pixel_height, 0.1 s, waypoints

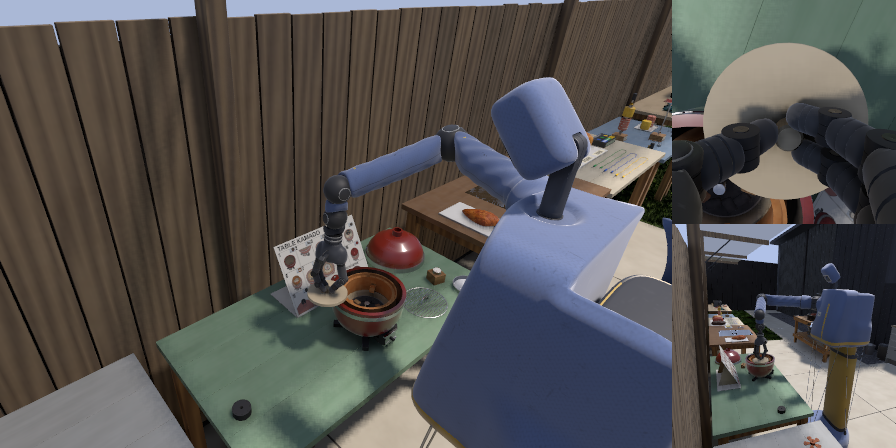R 5 943 1163, -6 99 -9, -88 -1 47, 7, tips 0 -16 176, 15 11 177, -15 17 178. Base. Camera 1211, 2 51 86, 100 -3 0

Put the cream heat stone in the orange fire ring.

R335281277500503499493t500520490i500487494m500481492 B500499500
